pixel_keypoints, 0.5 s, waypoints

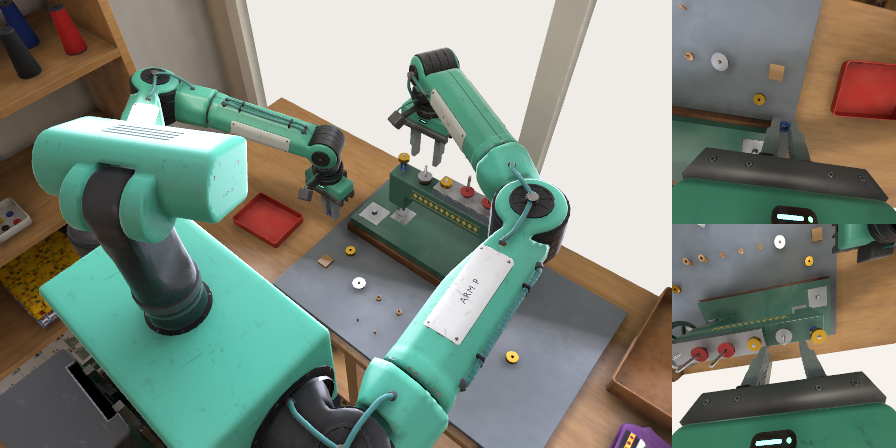R 194 -149 1117, 6 64 76, -75 -48 46, 44. L -10 -30 1259, 6 64 76, -74 -49 46, 13. Base. Camera 1068, -6 -64 -76

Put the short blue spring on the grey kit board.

R592332506 L494467557493510551500518554 B500500500
